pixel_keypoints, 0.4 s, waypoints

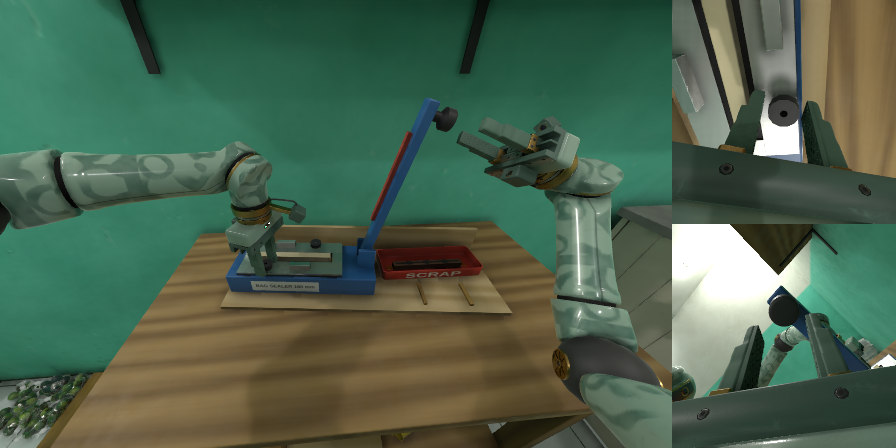R 225 -144 359, -92 -36 -12, -12 -1 99, 40. L -151 86 485, 0 83 56, -32 53 -78, 36. Base. Head 1 34. Camera 434, 0 -83 -56

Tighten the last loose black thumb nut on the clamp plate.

R699408500 L418488503434569506427546498 B500500500
